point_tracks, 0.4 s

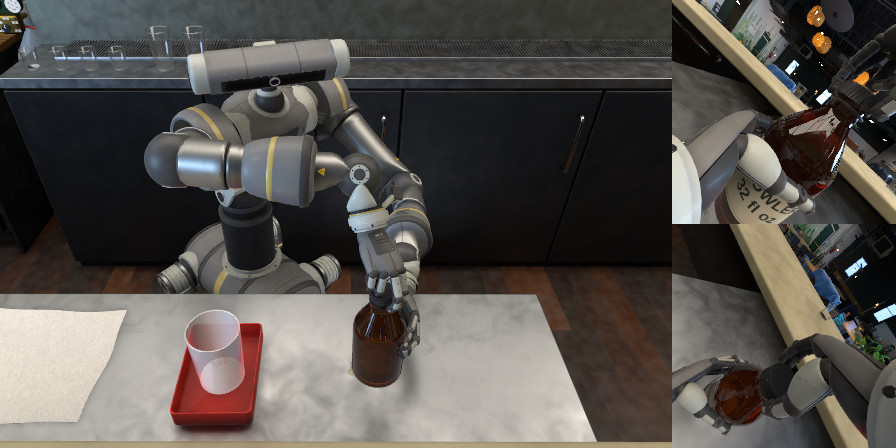R 80 115 869, -8 82 57, 48 53 -69, 55, tips 13 6 105, 20 73 106, 5 73 105, -8 34 54, -18 33 49. L 84 196 940, -70 50 -50, -71 -44 55, 81, tips 12 13 102, 18 -91 103, 3 -88 105, -11 -88 102, -24 -84 88. Camera 838, 0 -78 -62
0: (392.9, 234.0, 0.800)
1: (370.6, 277.9, 0.895)
2: (394.8, 305.7, 0.843)
3: (0.013, 0.006, 0.105)
4: (0.020, 0.073, 0.106)
5: (0.005, 0.073, 0.105)
6: (-0.008, 0.034, 0.054)
7: (-0.018, 0.033, 0.049)
10: (422.1, 293.2, 1.000)
11: (361.0, 316.0, 0.967)
12: (402.9, 346.6, 0.912)
13: (0.012, 0.013, 0.102)
14: (0.018, -0.091, 0.103)
15: (0.003, -0.088, 0.105)
16: (-0.011, -0.088, 0.102)
17: (-0.024, -0.084, 0.088)

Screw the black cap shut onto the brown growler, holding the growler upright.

0: (386.4, 236.7, 0.794)
1: (364.7, 281.1, 0.888)
2: (400.0, 302.4, 0.849)
3: (0.012, 0.006, 0.105)
4: (0.020, 0.073, 0.105)
6: (-0.008, 0.033, 0.055)
7: (-0.018, 0.033, 0.050)
10: (422.1, 293.2, 1.000)
11: (362.2, 316.8, 0.966)
12: (401.5, 345.7, 0.913)
13: (0.010, -0.006, 0.105)
14: (0.018, -0.077, 0.107)
15: (0.004, -0.077, 0.106)
16: (-0.010, -0.082, 0.104)
17: (-0.024, -0.082, 0.089)
